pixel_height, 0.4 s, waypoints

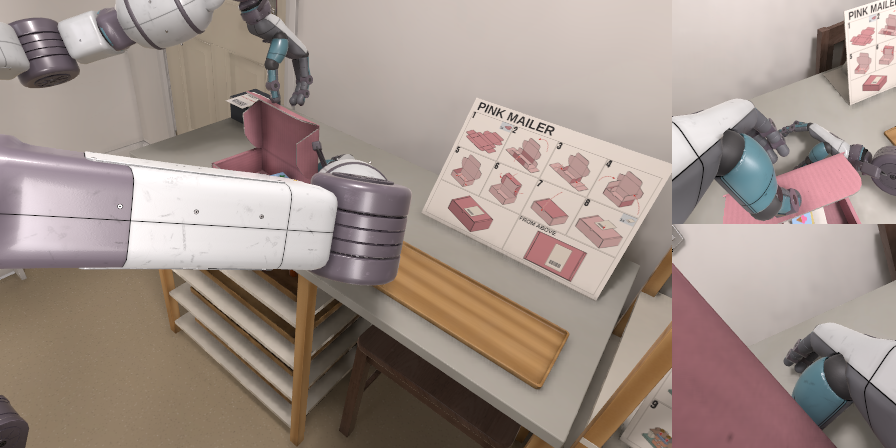R 6 605 1034, -57 47 67, 77 1 64, 112, tips 21 -8 153, 30 124 155, 5 124 155. L -76 394 988, 4 90 -44, -66 -30 -68, 50, tips 22 -23 153, 30 -93 155, 6 -93 155. Base. Camera 641, 5 60 80, 100 -9 0

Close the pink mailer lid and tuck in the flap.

R317168036500500500501t500499500m500500500 L278108221498500501501t500501500i500500500m500500500 B500500500
